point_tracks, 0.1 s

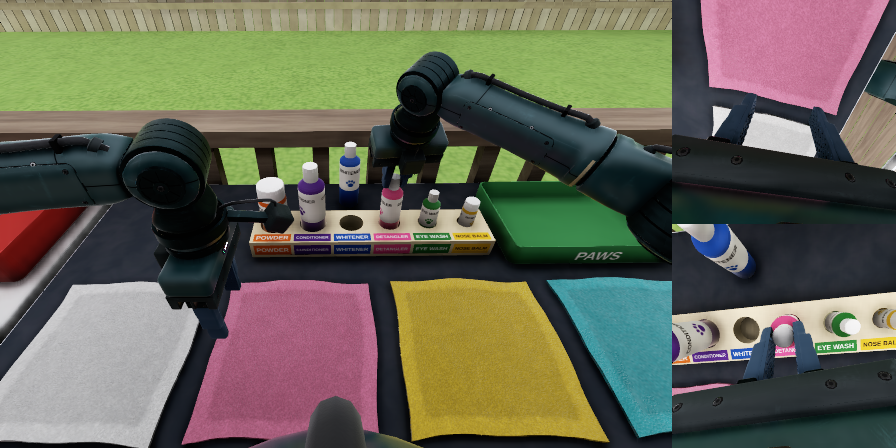R 108 -81 596, -4 45 89, 99 -9 9, 21. L -142 104 418, 0 74 67, 0 67 -74, 60. Base. Head 0 42. Camera 485, 0 -74 -67
0: (409.6, 133.0, 0.489)
1: (382.7, 179.7, 0.594)
2: (404.6, 177.9, 0.598)
10: (197.9, 237.1, 0.337)
11: (215.7, 332.6, 0.388)
12: (231.5, 278.9, 0.448)
base: (0.000, 0.000, 0.000)
head: (-0.001, 0.731)

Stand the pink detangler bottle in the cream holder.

0: (409.6, 133.0, 0.489)
1: (376.6, 180.2, 0.593)
2: (410.7, 177.4, 0.599)
10: (197.8, 237.1, 0.337)
11: (215.6, 332.6, 0.388)
12: (231.5, 278.9, 0.447)
head: (-0.004, 0.733)
